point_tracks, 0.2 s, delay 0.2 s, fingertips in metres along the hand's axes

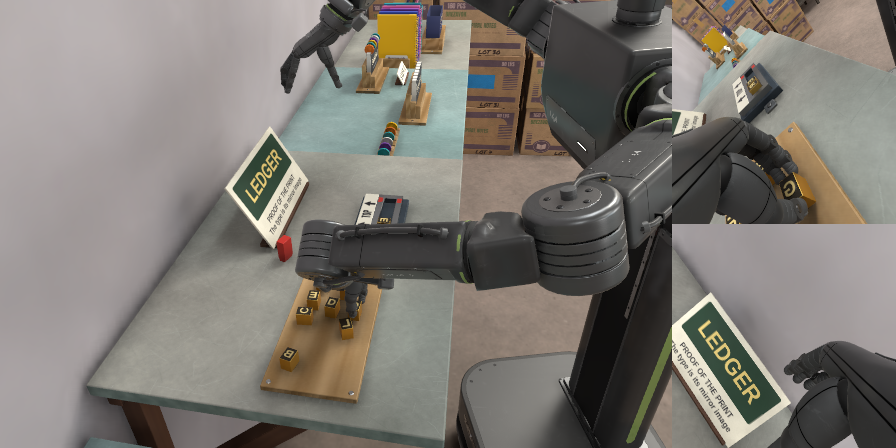R -45 -271 1090, 6 82 57, -100 9 -3, 81, tips 13 -10 103, 18 89 104, 3 90 105, -11 90 102, -24 88 86. L 30 126 880, 6 82 57, -22 57 -79, 19, tips 12 -23 104, 20 -54 105, 5 -55 105, -8 -34 48, -18 -33 44. Base. Camera 639, -5 -82 -57
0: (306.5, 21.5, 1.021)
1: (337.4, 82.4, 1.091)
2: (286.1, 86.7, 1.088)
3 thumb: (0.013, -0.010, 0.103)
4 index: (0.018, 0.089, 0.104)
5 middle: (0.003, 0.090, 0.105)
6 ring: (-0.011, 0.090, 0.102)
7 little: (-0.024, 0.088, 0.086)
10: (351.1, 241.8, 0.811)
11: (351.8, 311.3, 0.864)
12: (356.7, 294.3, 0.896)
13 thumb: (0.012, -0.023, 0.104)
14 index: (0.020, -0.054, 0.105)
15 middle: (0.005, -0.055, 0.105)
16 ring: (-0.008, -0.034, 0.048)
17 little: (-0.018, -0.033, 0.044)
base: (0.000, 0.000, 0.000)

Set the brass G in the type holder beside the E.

0: (306.5, 21.5, 1.021)
1: (337.3, 82.4, 1.091)
2: (286.0, 86.7, 1.088)
10: (350.4, 238.3, 0.809)
11: (352.2, 305.1, 0.868)
12: (355.3, 294.3, 0.888)
13 thumb: (0.014, -0.036, 0.101)
14 index: (0.019, -0.048, 0.104)
15 middle: (0.005, -0.050, 0.103)
16 ring: (-0.009, -0.036, 0.047)
17 little: (-0.018, -0.035, 0.043)
